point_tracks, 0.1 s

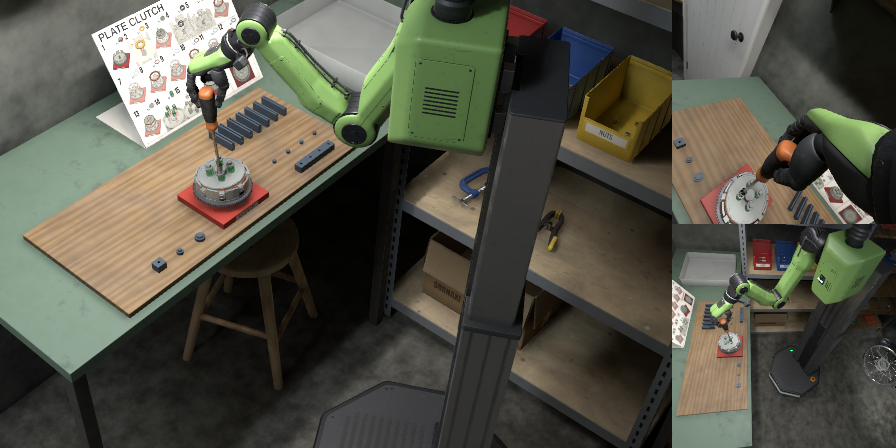R -265 -257 1938, -4 72 69, -96 -22 18, 20, tips 12 28 124, 25 64 126, 6 61 126, -10 43 56. Base. Camera 2317, 4 -73 -69
0: (204.1, 50.9, 1.854)
1: (216.5, 101.7, 1.934)
2: (198.7, 97.8, 1.941)
3: (0.012, 0.028, 0.124)
4: (0.025, 0.064, 0.126)
5: (0.006, 0.061, 0.126)
6: (-0.010, 0.043, 0.056)
base: (0.000, 0.000, 0.000)

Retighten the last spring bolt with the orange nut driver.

0: (203.4, 52.2, 1.851)
1: (212.9, 100.8, 1.936)
2: (202.3, 98.9, 1.939)
3: (0.014, 0.063, 0.109)
4: (0.020, 0.040, 0.116)
5: (0.006, 0.046, 0.118)
